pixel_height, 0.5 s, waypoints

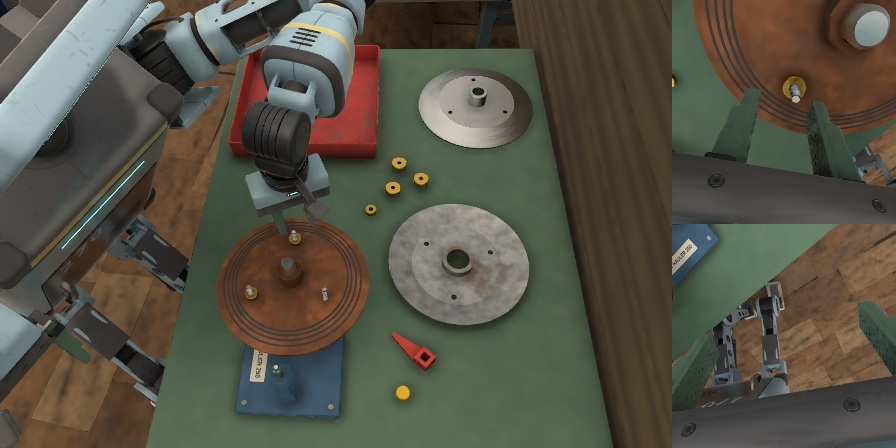R -330 527 143, 0 100 0, -49 0 -87, 110. L -105 718 478, 0 100 0, -94 0 -34, 37. Base. Camera 882, -5 84 55, 100 6 0

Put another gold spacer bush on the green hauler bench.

R034403355 L293236129499503500500 B500500500
